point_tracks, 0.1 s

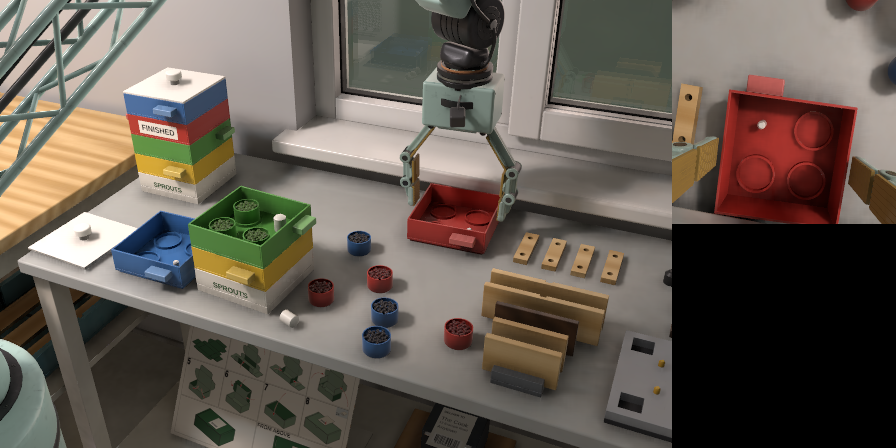R 218 -35 1355, 4 85 52, -92 -18 35, 150. Base. Camera 739, -3 -85 -52
0: (459.6, 143.1, 1.292)
1: (503.3, 211.7, 1.325)
2: (411.1, 195.8, 1.385)
base: (0.000, 0.000, 0.000)

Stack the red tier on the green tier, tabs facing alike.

0: (459.2, 147.9, 1.297)
1: (502.9, 216.0, 1.330)
2: (411.0, 200.1, 1.390)
